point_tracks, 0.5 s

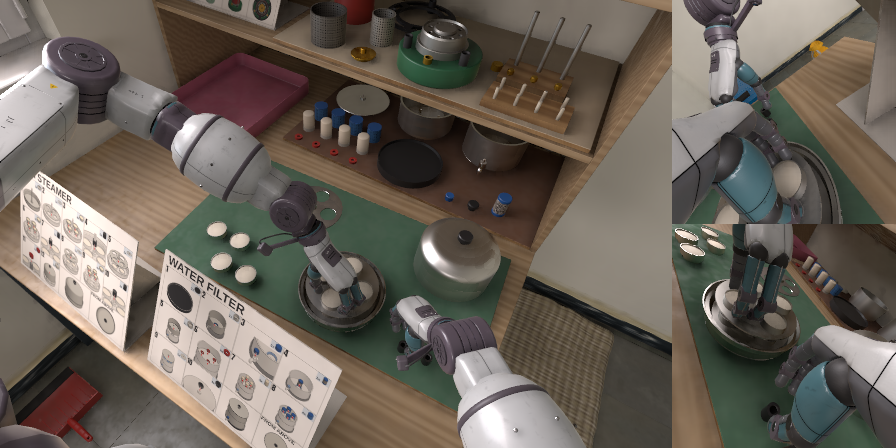R 157 255 901, -4 64 77, -20 -76 62, 38, tips 21 29 153, 34 87 154, 9 87 154. L -9 170 939, -3 63 78, -82 -45 34, 53, tips 21 -20 154, 34 -93 155, 9 -93 155. Base. Camera 926, 3 -63 -77
0: (415.3, 311.6, 0.809)
1: (408.8, 349.0, 0.883)
2: (400.9, 324.7, 0.919)
3: (0.021, 0.029, 0.153)
4: (0.034, 0.087, 0.154)
5: (0.009, 0.087, 0.154)
10: (332.5, 267.8, 0.846)
11: (318.7, 287.7, 0.952)
12: (344.3, 303.8, 0.927)
13: (0.021, -0.020, 0.154)
14: (0.034, -0.093, 0.155)
15: (0.009, -0.093, 0.155)
base: (0.000, 0.000, 0.000)

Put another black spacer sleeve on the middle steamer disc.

0: (414.6, 311.5, 0.809)
1: (408.2, 348.7, 0.884)
2: (400.4, 324.5, 0.920)
3: (0.022, 0.028, 0.153)
4: (0.034, 0.087, 0.155)
10: (342.8, 239.7, 0.845)
11: (324.2, 266.6, 0.945)
12: (357.6, 278.0, 0.926)
13: (0.021, -0.016, 0.154)
14: (0.033, -0.100, 0.155)
15: (0.009, -0.100, 0.155)
